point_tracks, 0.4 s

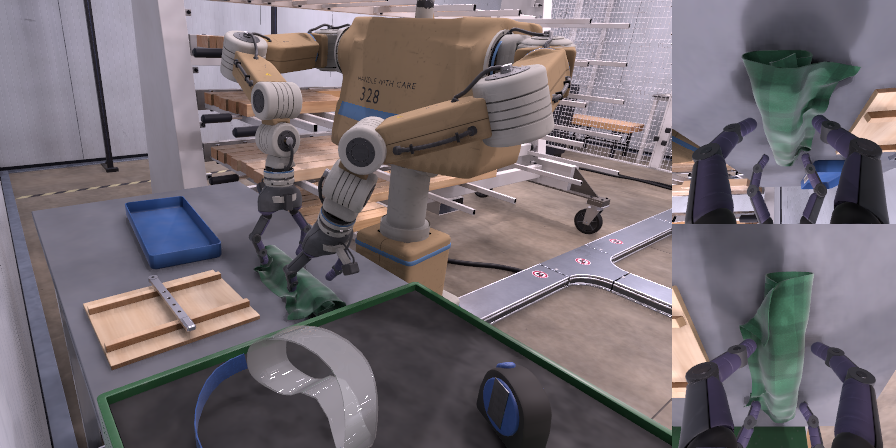R -111 61 954, 0 95 31, 84 -17 52, 64, tips 0 -41 146, 0 40 146. L -44 104 858, -28 69 67, -83 17 -53, 64, tips 0 41 146, 0 -40 146. Base. Camera 459, 5 -93 -37
0: (278.9, 196.4, 0.917)
1: (262.6, 256.9, 0.932)
2: (299.0, 248.6, 0.976)
3: (0.000, -0.041, 0.146)
4: (0.000, 0.040, 0.146)
10: (328.6, 235.4, 0.778)
11: (291.3, 284.3, 0.836)
12: (330.2, 273.5, 0.881)
13: (0.000, 0.041, 0.146)
14: (0.000, -0.040, 0.146)
base: (0.000, 0.000, 0.000)

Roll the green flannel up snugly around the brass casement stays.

0: (279.4, 204.9, 0.925)
1: (265.1, 264.2, 0.943)
2: (297.5, 256.5, 0.982)
3: (0.000, -0.037, 0.146)
4: (0.000, 0.036, 0.146)
10: (329.7, 246.3, 0.785)
11: (294.4, 292.3, 0.847)
12: (328.3, 282.6, 0.886)
13: (0.000, 0.036, 0.146)
14: (0.000, -0.034, 0.147)
